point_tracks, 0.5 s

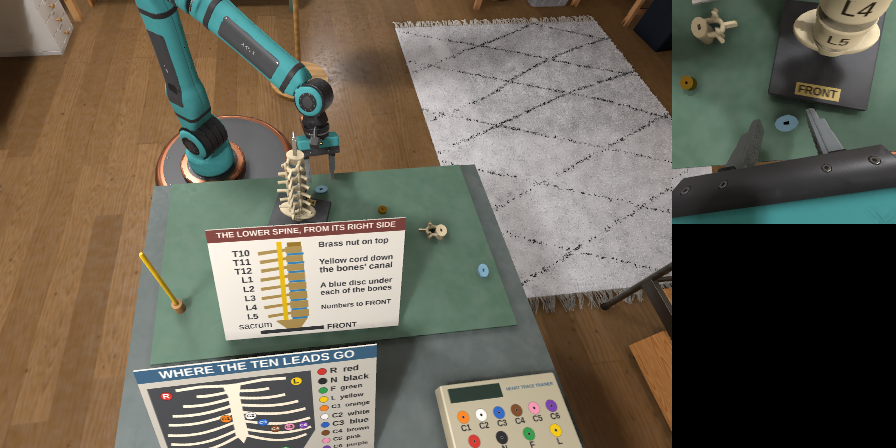R -44 -137 1160, 5 84 53, -98 15 -15, 55. Base. Camera 989, 4 -53 -84
0: (316.3, 135.2, 1.096)
1: (332.5, 173.5, 1.166)
2: (306.7, 177.1, 1.155)
base: (0.000, 0.000, 0.000)

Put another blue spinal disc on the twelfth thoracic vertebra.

0: (316.3, 138.9, 1.109)
1: (332.6, 176.2, 1.179)
2: (307.1, 180.1, 1.168)
